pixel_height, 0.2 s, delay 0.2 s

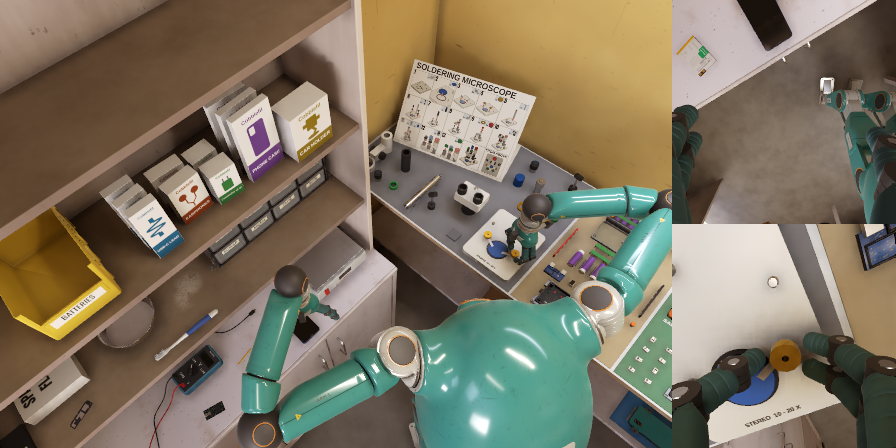R 430 1306 716, -1 100 -1, 37 -1 -93, 29, tips 0 -23 145, 12 23 147, -12 22 146. L -178 1146 451, 0 100 0, 98 0 19, 126, tips 0 75 145, 12 -74 147, -12 -74 147. Base. Camera 1350, -8 84 54, 100 9 0

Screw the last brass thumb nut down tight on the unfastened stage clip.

R515251046501392501500t500500500i500500500m500500500 L306321205
